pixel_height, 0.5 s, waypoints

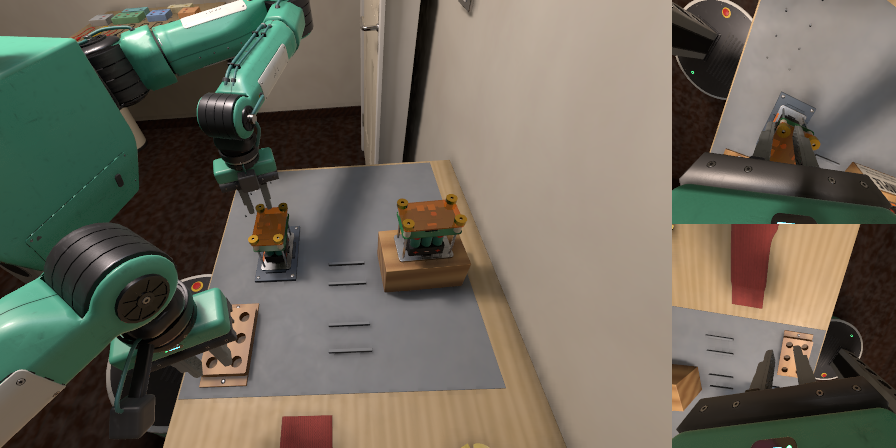R -192 418 138, 1 100 0, -94 1 -35, 28. L -196 474 480, 1 100 0, 96 -1 29, 27. Base. Camera 592, -5 75 66, 100 7 0

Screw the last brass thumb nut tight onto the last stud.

R209360174 L258204119499374501501 B500500500
